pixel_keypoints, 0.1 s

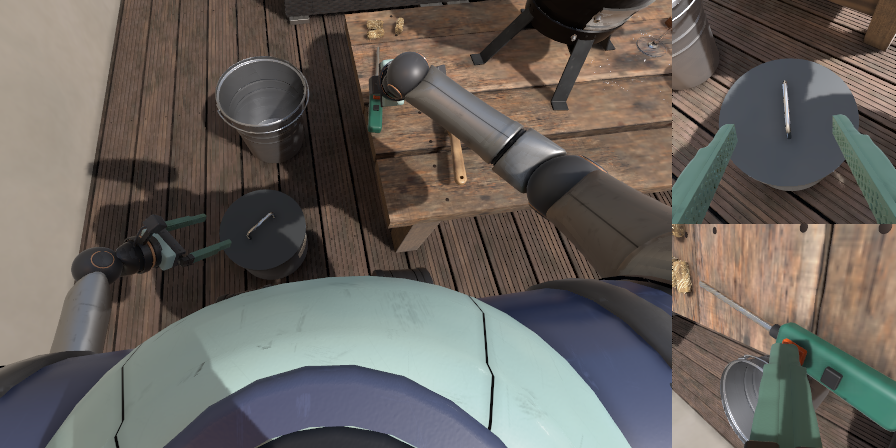R 99 -309 722, -8 -30 95, 10 95 31, 0. L -279 17 705, 50 -24 83, 73 64 -25, 80. Camera 1004, 0 -36 -93

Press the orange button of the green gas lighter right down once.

R557274455543267455545310471 L326534500391531499363489500
